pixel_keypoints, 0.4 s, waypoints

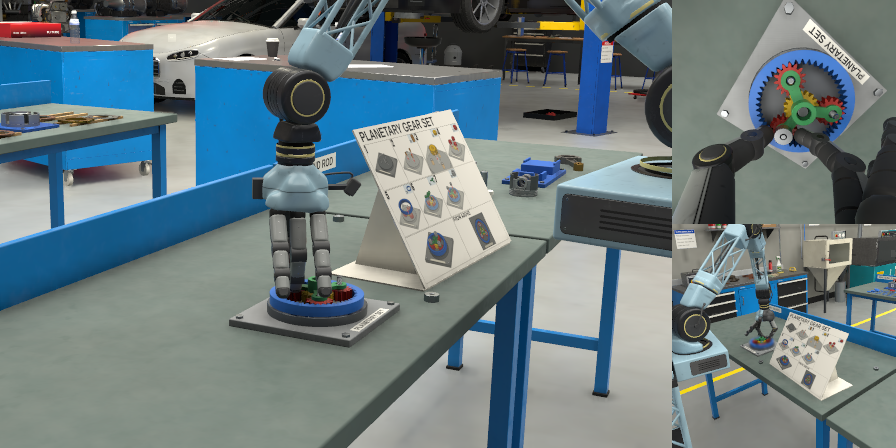R -66 77 1555, -3 97 23, 16 23 -96, 27, tips 0 -26 176, 30 124 157, 0 24 178, -30 125 157. Camera 1351, 3 -97 -22

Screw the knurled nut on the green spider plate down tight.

R458459500456568493458576506t500509497i500499501m500488496r500499501
